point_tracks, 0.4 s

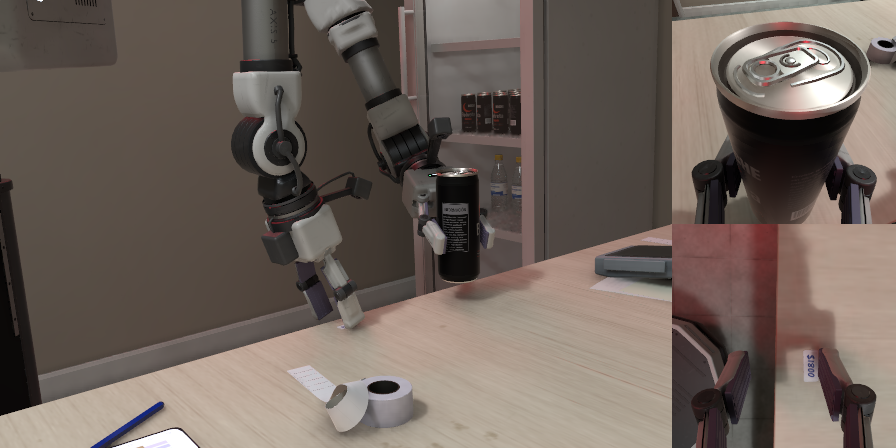R 0 104 915, 34 88 34, 60 7 -80, 51. L 157 17 941, 23 55 -80, -97 11 -21, 50. Camera 311, -6 -97 -21
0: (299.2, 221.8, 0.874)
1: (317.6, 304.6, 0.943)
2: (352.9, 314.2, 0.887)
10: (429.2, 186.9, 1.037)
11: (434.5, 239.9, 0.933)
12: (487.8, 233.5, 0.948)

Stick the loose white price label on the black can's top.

0: (298.8, 222.3, 0.875)
1: (317.1, 304.9, 0.944)
2: (352.1, 314.6, 0.888)
10: (429.4, 186.6, 1.037)
11: (437.8, 239.2, 0.934)
12: (484.9, 233.6, 0.947)
